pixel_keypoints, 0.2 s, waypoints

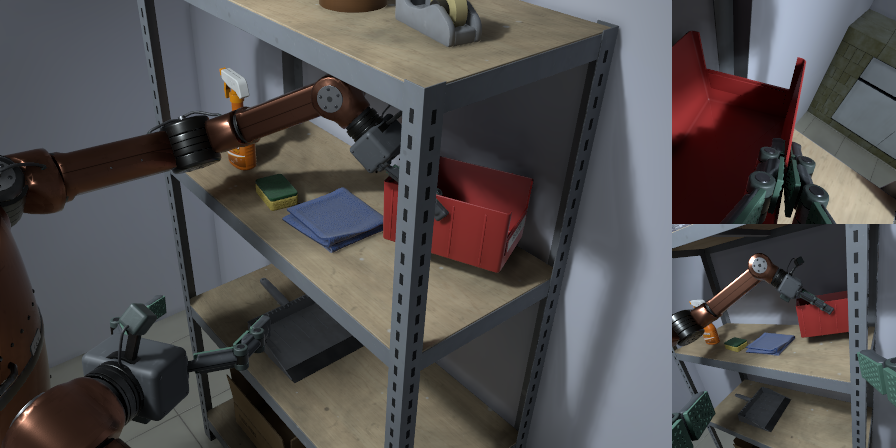R -153 112 876, 38 -32 87, 93 13 -36, 138. L 180 -29 1240, 67 74 5, -48 49 -73, 3. Camera 1842, 0 -83 -55

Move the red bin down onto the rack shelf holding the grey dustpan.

R318702500 L534396492577477491581470488
